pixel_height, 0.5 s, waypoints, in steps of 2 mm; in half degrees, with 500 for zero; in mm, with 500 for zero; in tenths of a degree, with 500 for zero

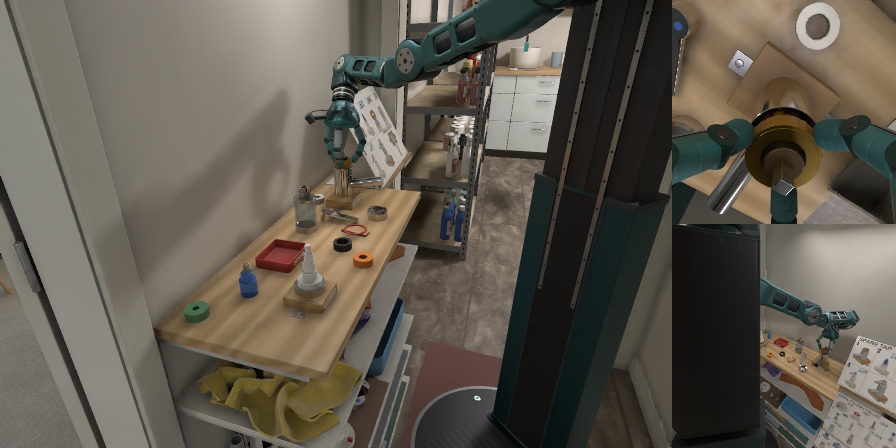R 10 344 1159, -1 100 0, 25 0 97, 44, tips 0 -30 153, 26 15 152, -27 16 152. Base. Camera 1381, -1 43 90, 100 3 0

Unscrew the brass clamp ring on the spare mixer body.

R342158518500567500507t500497500i502501500m497502500 B500500500
